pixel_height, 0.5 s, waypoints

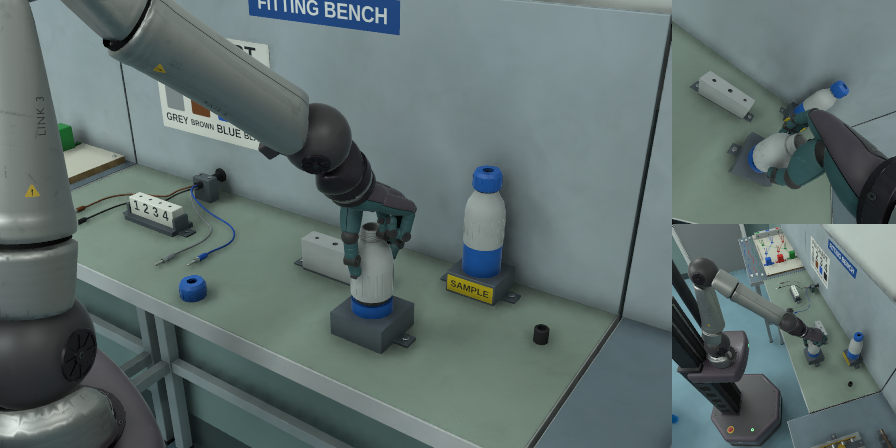R 35 488 854, 1 100 0, 64 -1 77, 52, tips 16 13 125, 23 80 125, 7 80 125, -10 43 55, -22 42 51. Base. Camera 604, -1 45 89, 100 3 0

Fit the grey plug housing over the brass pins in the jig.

R371257115500582498485t500511499i499493500m500493499r500500500l500500500 B500500500
